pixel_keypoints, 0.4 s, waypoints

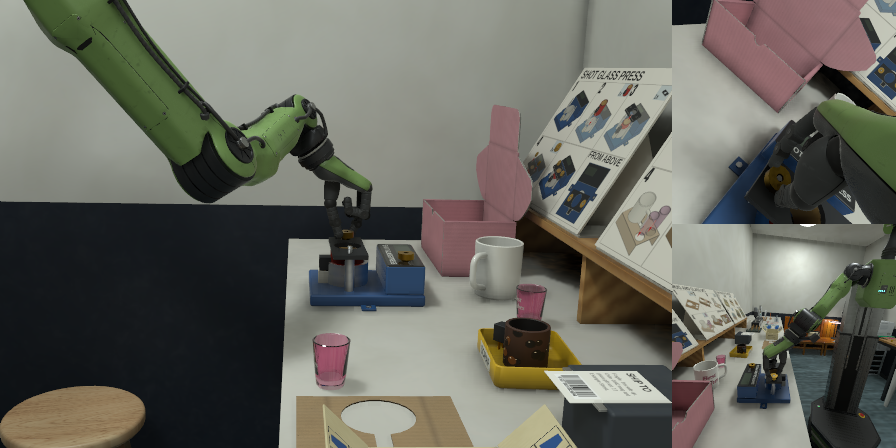R 20 10 1323, -2 98 20, 97 -3 24, 6, tips 6 30 125, 26 59 125, 6 43 70, -10 41 62. Base. Camera 383, 2 -98 -21

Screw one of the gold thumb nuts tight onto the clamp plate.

R511406501504506501515506500t515516494i491486494m500500501r500500500 B500500500
